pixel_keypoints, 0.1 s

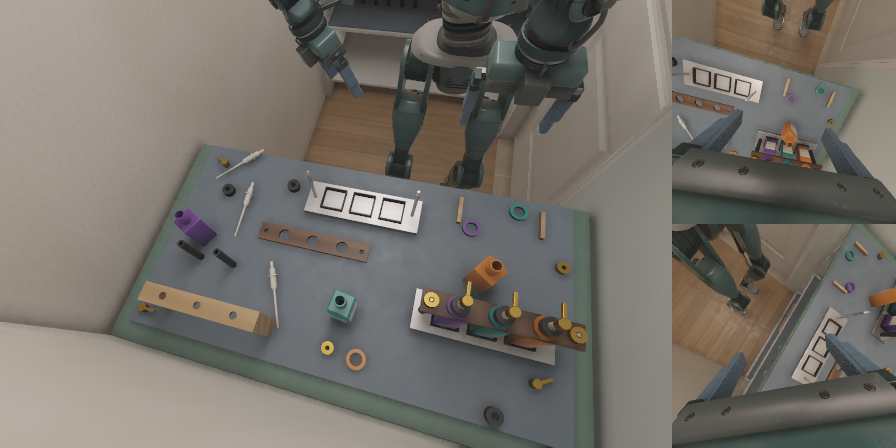R 15 -309 715, 49 45 75, 43 62 -65, 110. L 268 -166 526, 9 39 91, 97 17 -17, 110. Base. Camera 783, -9 -39 -91

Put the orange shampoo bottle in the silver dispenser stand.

R489222492505276493533310495 L702246500
